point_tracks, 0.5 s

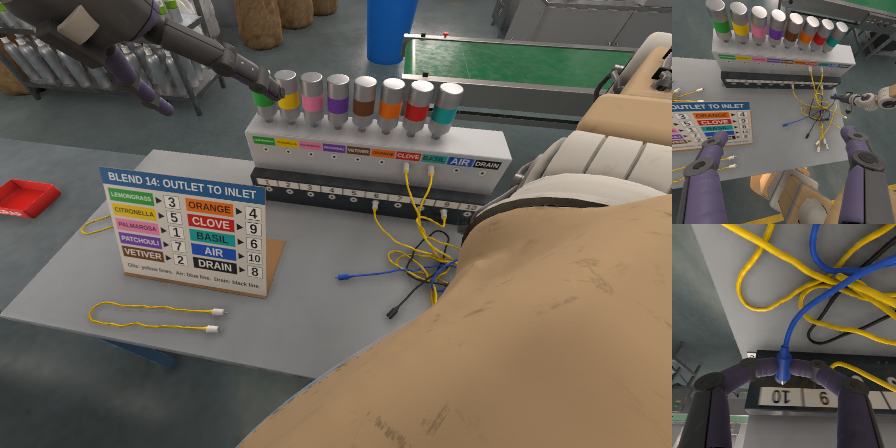R 387 27 773, 6 15 99, -99 -11 8, 8, tips 0 -13 130, 0 12 131. L -134 -135 296, 33 12 94, 94 3 -33, 126, tips 0 75 146, 0 -74 147. Base. Head -45 52. Camera 706, 0 -61 -79
0: (494.6, 227.0, 0.655)
1: (478.1, 233.2, 0.772)
2: (467.7, 232.0, 0.774)
3: (0.000, -0.013, 0.130)
4: (0.000, 0.012, 0.131)
10: (75.5, -0.8, 0.184)
11: (269.0, 88.2, 0.272)
12: (160.9, 105.4, 0.321)
13: (0.000, 0.075, 0.146)
14: (0.000, -0.074, 0.147)
base: (0.000, 0.000, 0.000)
head: (-0.785, 0.909)

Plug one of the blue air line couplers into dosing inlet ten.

0: (484.9, 217.0, 0.707)
1: (470.6, 224.4, 0.824)
2: (463.7, 223.4, 0.826)
3: (0.000, 0.003, 0.117)
4: (0.000, -0.014, 0.111)
10: (74.4, -0.8, 0.184)
11: (268.5, 88.2, 0.272)
12: (160.4, 105.5, 0.321)
